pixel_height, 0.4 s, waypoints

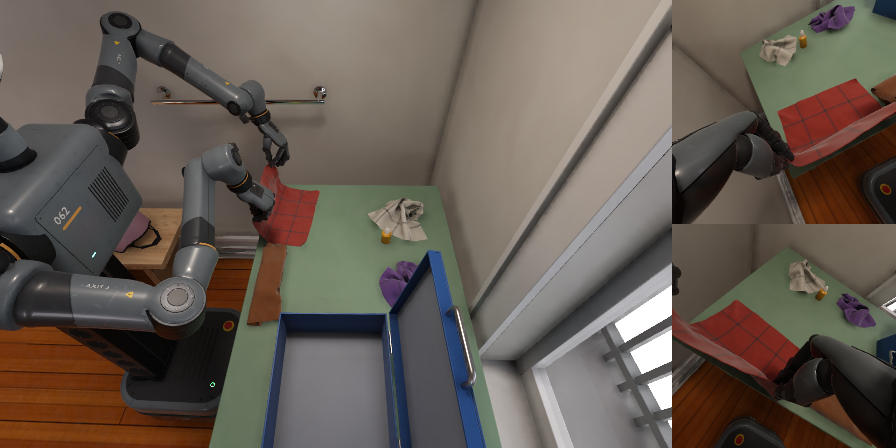R -247 701 660, -36 92 15, 93 37 -3, 0, tips 15 39 125, 24 50 125, 6 49 126, -13 47 121. L -238 702 888, -35 92 -20, -94 -35 3, 0, tips 14 -50 121, 24 -54 125, 6 -74 124, -15 -74 121. Base. Camera 825, -2 76 65, 100 2 0

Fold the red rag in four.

R261213111500500502500t503520493i499488495m500493496r500500500 L273164109500500502500t506490497i499511496m500500500r501501500 B500500500
